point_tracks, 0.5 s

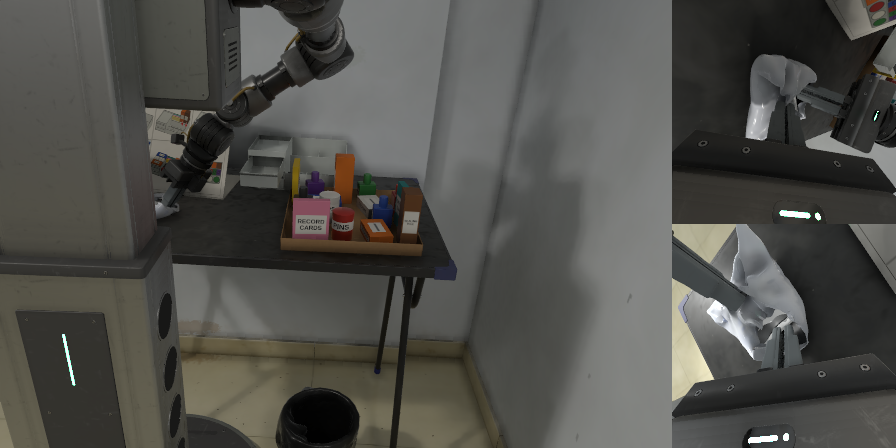R -398 -45 1137, -60 74 32, 36 -10 93, 4. L -466 -70 1108, 56 73 39, 82 -55 -16, 2. Base. Camera 1193, 6 -91 -41
0: (191.6, 164.6, 1.099)
1: (162.2, 204.4, 1.126)
2: (169.2, 203.7, 1.148)
10: (92.1, 151.3, 1.062)
11: (135.4, 189.8, 1.107)
12: (128.2, 195.1, 1.110)
base: (0.000, 0.000, 0.000)

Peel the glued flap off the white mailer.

0: (196.2, 167.0, 1.107)
1: (165.3, 206.9, 1.126)
2: (168.2, 202.8, 1.150)
10: (92.1, 151.3, 1.062)
11: (135.1, 190.0, 1.107)
12: (128.4, 194.9, 1.110)
